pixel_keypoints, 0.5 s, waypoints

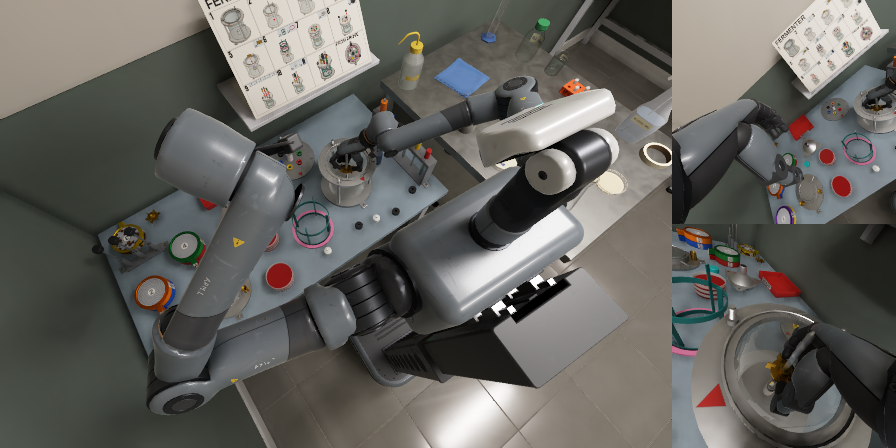R 38 -197 1112, -2 61 79, -95 -26 18, 21, tips 17 20 108, 26 71 109, 6 44 71, -13 41 62. L -160 -76 512, 2 40 92, 51 79 -35, 59, tips 17 -9 124, 27 -84 125, 6 -85 125, -16 -86 121. Base. Camera 1043, -2 -40 -92

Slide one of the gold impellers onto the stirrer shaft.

R511375503517419501503414503t501496500i501505500m500500503r500500506 L375355502414458500394402503t500500500i500500500m500500500r500500500 B500500500
